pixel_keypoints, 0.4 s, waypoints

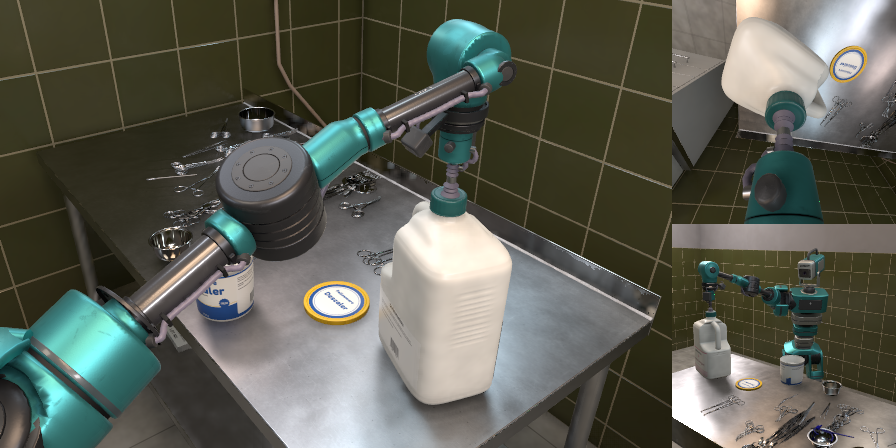R 148 -37 805, 1 86 52, -90 -22 38, 0. Camera 672, 0 -86 -50

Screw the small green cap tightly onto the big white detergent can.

R619332504619465502604461502
